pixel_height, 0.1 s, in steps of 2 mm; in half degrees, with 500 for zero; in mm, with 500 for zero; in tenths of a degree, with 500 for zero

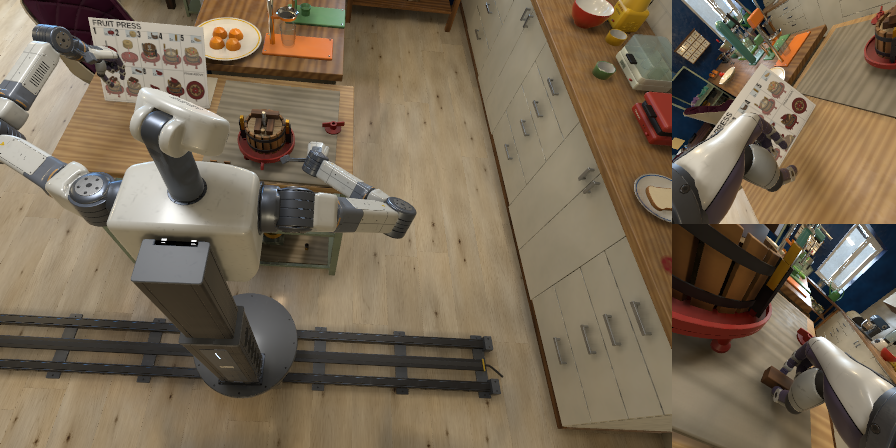R 2 1138 953, 1 97 23, 5 -23 97, 9, tips 15 29 124, 15 62 125, 7 44 66, -9 40 58, -21 40 53. L -653 901 1058, 0 100 0, -51 0 -86, 16, tips 15 -25 124, 15 -69 126, 6 -44 74, -10 -40 66, -21 -39 59. Base. Camera 2023, 7 86 51, 100 -8 0

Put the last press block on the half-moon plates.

R311156455500500500491t501510497i502490497m500500498r499501499l500501499 L115079561500500500499t499501500i500500500m500500500r500500500l500500500 B500500500
